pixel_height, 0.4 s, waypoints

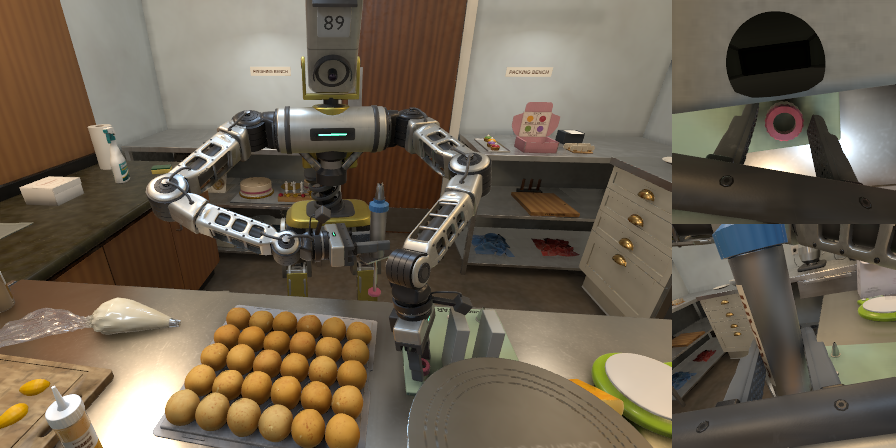R 100 371 681, 99 0 16, 16 0 -99, 33. L 163 535 489, 19 98 -9, -44 0 -90, 47. Base. Camera 560, 0 44 90, 100 0 0

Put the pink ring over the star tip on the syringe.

R380239190500500500467 L420362025500500501466 B500500500
